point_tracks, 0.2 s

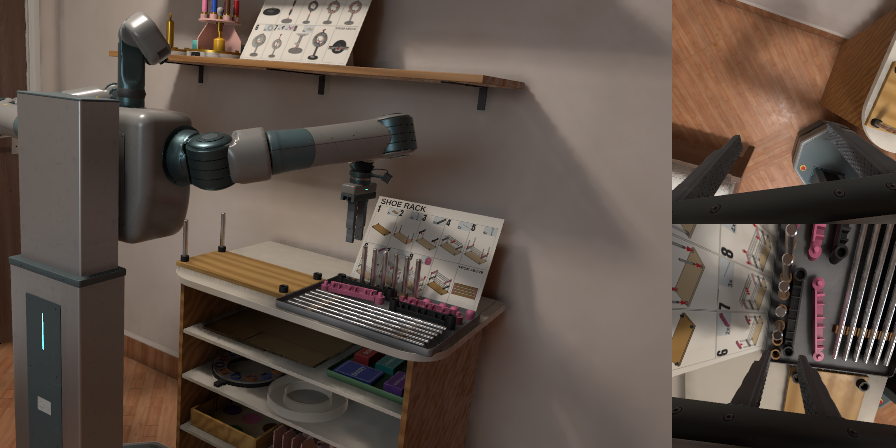R 56 40 1847, -9 97 22, -55 13 -82, 40. L -730 -166 2012, -9 97 22, 99 11 -11, 128. Base. Camera 602, 8 -97 -22
0: (357.5, 197.3, 1.821)
1: (358.5, 234.7, 1.871)
2: (348.2, 237.6, 1.822)
10: (114.2, 136.4, 1.986)
11: (135.3, 175.2, 2.004)
12: (92.8, 170.6, 2.020)
base: (0.000, 0.000, 0.000)

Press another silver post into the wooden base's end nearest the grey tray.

0: (368.8, 199.0, 1.816)
1: (369.9, 236.5, 1.866)
2: (359.8, 239.5, 1.817)
10: (114.2, 136.4, 1.986)
11: (135.3, 175.1, 2.004)
12: (92.8, 170.5, 2.020)
